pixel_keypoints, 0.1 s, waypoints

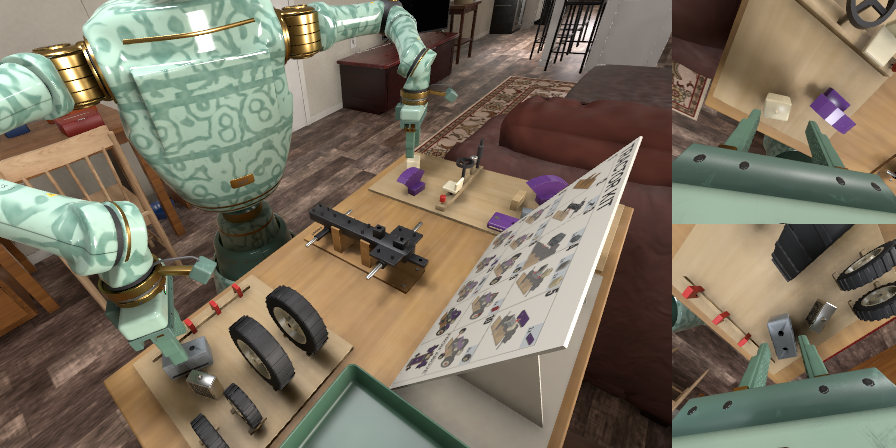R -237 176 501, 10 78 62, 38 54 -75, 40. L 206 -206 899, 10 79 61, -37 59 -72, 64. Base. Camera 498, -9 -78 -61

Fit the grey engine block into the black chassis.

R306595501341651501344699501 L578316510573393510579373509 B500500500
